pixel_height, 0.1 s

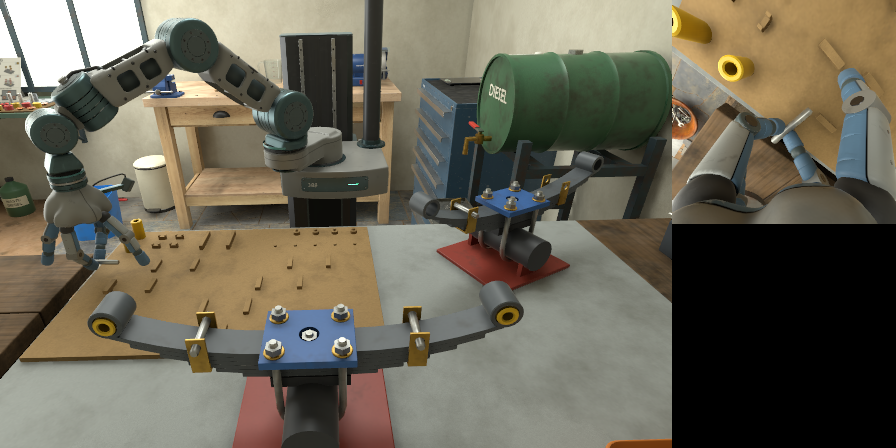R -493 441 704, 0 100 0, -3 0 -100, 3, tips 0 -11 156, 98 0 155, 0 11 157, -99 0 156. Base. Camera 487, -1 46 89, 100 2 0

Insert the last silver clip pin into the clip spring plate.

R094257050500500500497t500518489i500500500m500472481r501500501 B500500500
